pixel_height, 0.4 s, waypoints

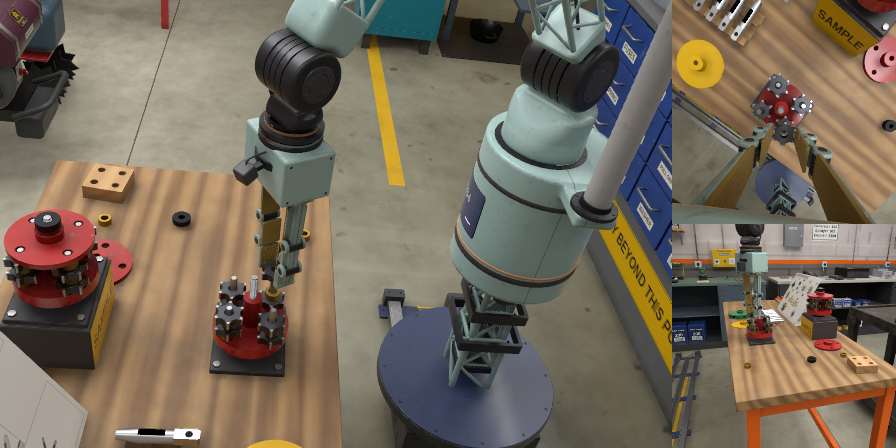R 8 773 838, 0 100 -1, -53 0 85, 42. Camera 924, 8 63 77, 99 -13 0

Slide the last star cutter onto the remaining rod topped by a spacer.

R273275122500500500490
